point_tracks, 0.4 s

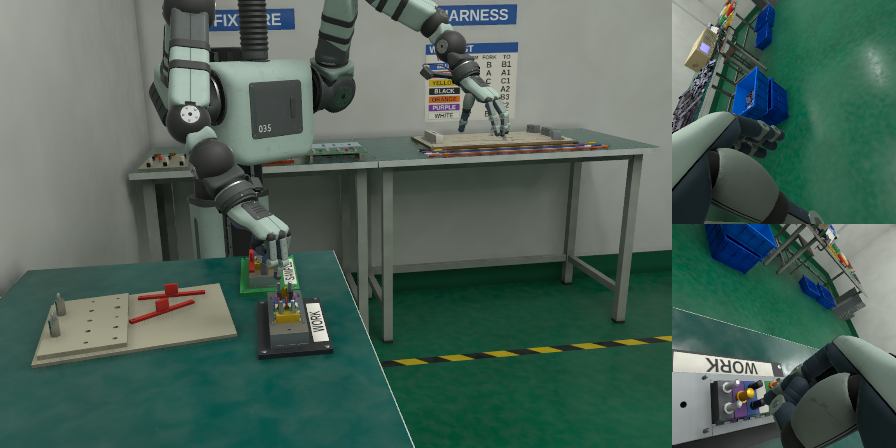R -92 76 949, 10 97 22, 79 6 -62, 0, tips 18 37 67, 15 40 104, 5 37 63, -8 34 56. L 315 -207 1351, 2 96 28, -66 -19 73, 81, tips 13 10 103, 18 -89 104, 3 -89 105, -11 -90 102. Base. Camera 416, -3 -96 -27
0: (265.4, 196.0, 0.923)
1: (270.3, 271.8, 0.955)
2: (279.7, 273.2, 0.943)
3: (0.018, 0.037, 0.067)
4: (0.015, 0.040, 0.104)
5: (0.005, 0.037, 0.063)
6: (-0.008, 0.034, 0.056)
10: (481.1, 72.4, 1.318)
11: (460.4, 126.9, 1.388)
12: (498.4, 130.6, 1.315)
13: (0.013, 0.010, 0.103)
14: (0.018, -0.089, 0.104)
15: (0.003, -0.089, 0.105)
16: (-0.011, -0.090, 0.102)
base: (0.000, 0.000, 0.000)

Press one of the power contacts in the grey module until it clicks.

0: (265.0, 197.2, 0.941)
1: (269.9, 271.3, 0.975)
2: (279.1, 272.7, 0.962)
3: (0.019, 0.038, 0.068)
4: (0.014, 0.040, 0.105)
10: (481.1, 72.4, 1.319)
11: (460.4, 126.9, 1.388)
12: (498.4, 130.6, 1.315)
